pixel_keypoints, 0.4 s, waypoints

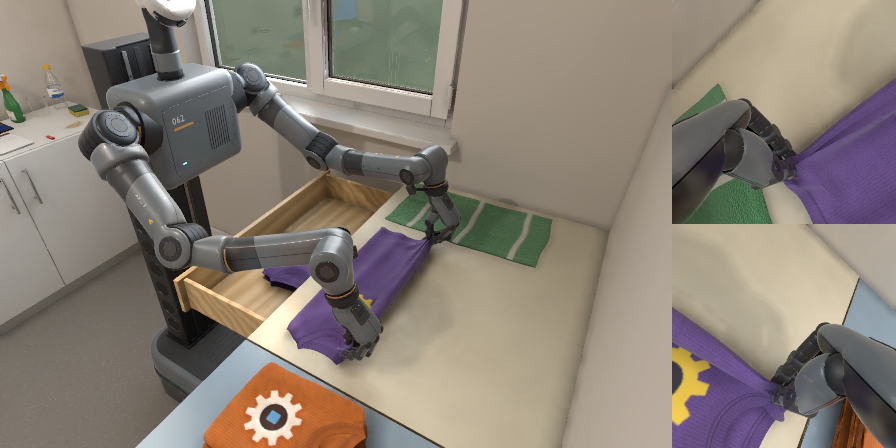R 37 248 919, -24 68 69, 80 54 -25, 0, tips 17 36 124, 24 52 125, 6 54 125, -13 47 121. L 266 38 1214, -25 68 68, -80 -54 25, 0, tips 16 -38 124, 24 -53 125, 6 -53 125, -13 -47 121. Base. Camera 911, -2 -82 -57

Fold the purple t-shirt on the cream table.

R538645510516684509521691512t506541478i498474487m500486493r500500500 L615485507593526508599532508t507458477i498524488m500514493r499500500 B500500500
